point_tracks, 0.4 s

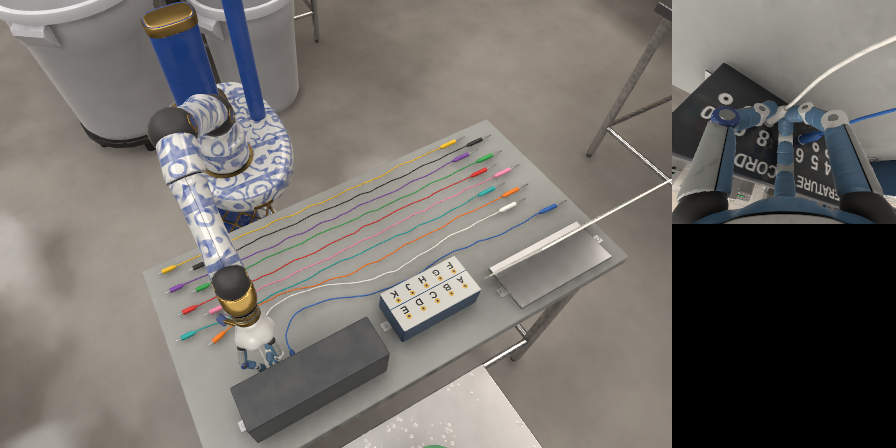R -151 315 1091, 23 80 56, 83 -46 32, 5, tips 0 -17 145, 7 5 142, -4 5 143. Base. Camera 2007, -4 -56 -83
0: (251.4, 325.8, 1.024)
1: (263.6, 364.9, 1.087)
2: (273.2, 358.8, 1.095)
3: (0.000, -0.017, 0.145)
4: (0.007, 0.005, 0.142)
5: (-0.004, 0.005, 0.143)
base: (0.000, 0.000, 0.000)

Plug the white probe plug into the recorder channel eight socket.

0: (253.6, 328.0, 1.018)
1: (262.1, 369.5, 1.077)
2: (279.1, 358.7, 1.092)
3: (0.000, 0.012, 0.127)
4: (-0.017, -0.011, 0.121)
5: (0.023, -0.015, 0.117)
base: (0.000, 0.000, -0.001)
